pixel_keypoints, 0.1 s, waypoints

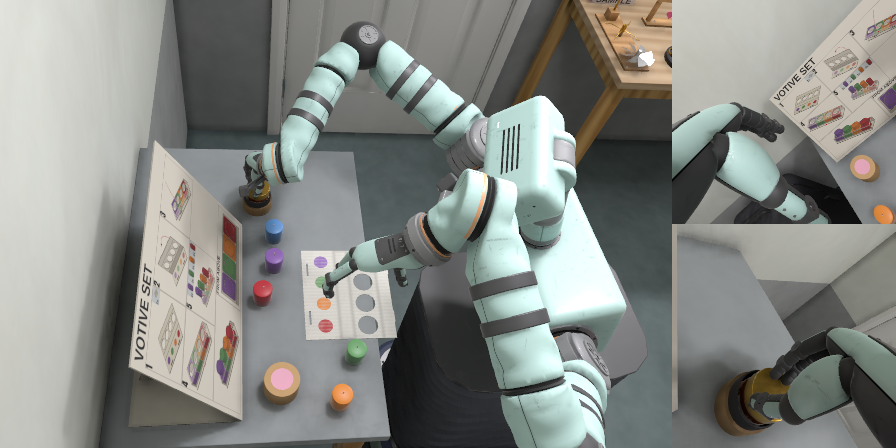R -169 -82 1283, -12 57 81, -42 -77 48, 23, tips 22 20 105, 20 53 104, 5 58 104. L 41 78 800, -12 58 81, 98 -5 18, 81, tips 13 10 103, 18 -89 104, 3 -90 105. Camera 1881, 12 -58 -81

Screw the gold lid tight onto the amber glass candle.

R421391512426460509417435512t499501500i500512503m499499502 L545508501565581501491588501
